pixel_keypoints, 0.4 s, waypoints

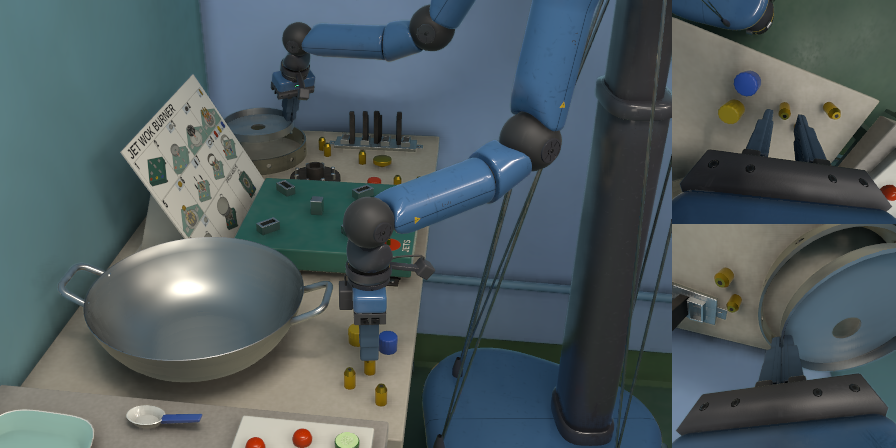R -117 -276 2053, -14 67 73, -89 25 -39, 4. L 52 192 1311, 2 87 49, 1 49 -87, 31. Base. Camera 866, -2 -87 -49

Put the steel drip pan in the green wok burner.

R482269467477328466471331466 L532584500 B500500500
